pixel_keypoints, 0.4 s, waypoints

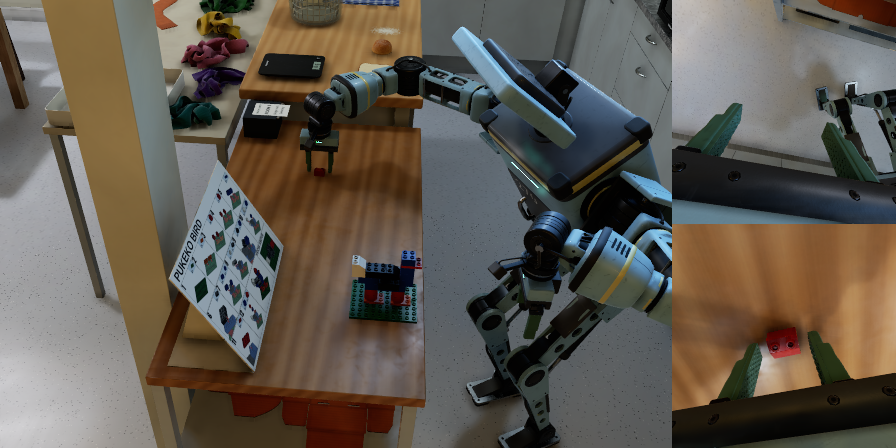R -49 -171 2045, -1 77 64, -100 -7 6, 52. L 385 184 1368, -1 78 62, 8 -62 78, 89. Base. Camera 1164, 1 -78 -62

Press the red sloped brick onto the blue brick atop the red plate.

R483368503495419503471416503 L699569500
